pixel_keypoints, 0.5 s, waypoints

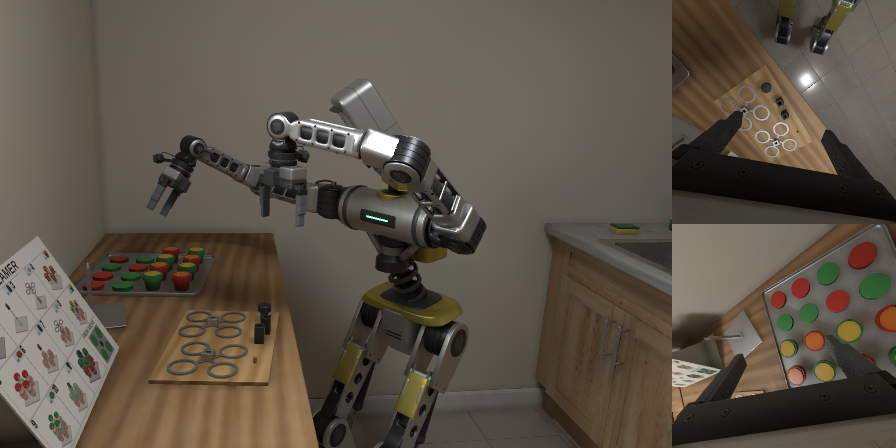R -517 -44 1677, -46 88 -12, 1 13 99, 110. L -126 -18 1341, -4 97 24, 73 20 -66, 110. Base. Camera 607, 4 -97 -24

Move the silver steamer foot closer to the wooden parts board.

R345400466321456473315443467 L446411500 B500500500
